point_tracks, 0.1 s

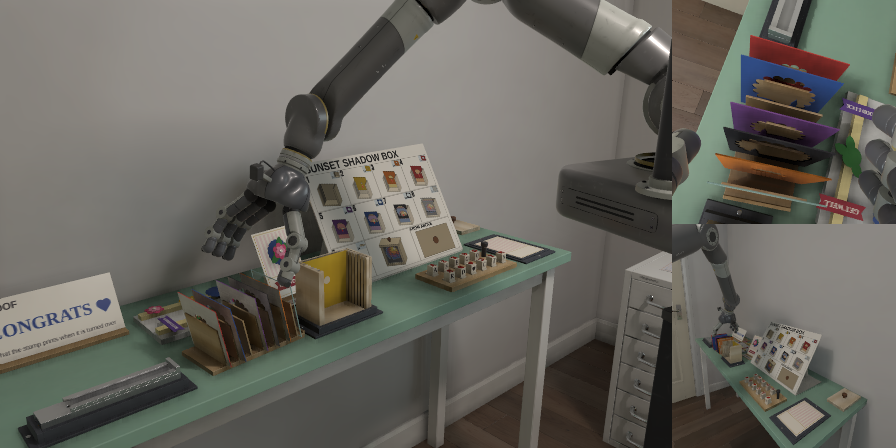R -149 62 1105, -39 92 -10, -80 -28 52, 135, tips 0 -80 176, 30 78 178, 0 78 178, -30 78 178. Camera 538, -1 -96 -29
0: (277.8, 196.4, 1.117)
1: (284.2, 272.4, 1.065)
2: (220.1, 245.0, 1.146)
3: (0.000, -0.080, 0.176)
4: (0.030, 0.078, 0.178)
5: (0.000, 0.078, 0.178)
6: (-0.030, 0.078, 0.178)

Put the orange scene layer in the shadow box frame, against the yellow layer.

0: (278.3, 197.1, 1.117)
1: (284.3, 273.0, 1.065)
2: (220.9, 245.7, 1.146)
3: (0.000, -0.078, 0.176)
6: (-0.030, 0.076, 0.178)
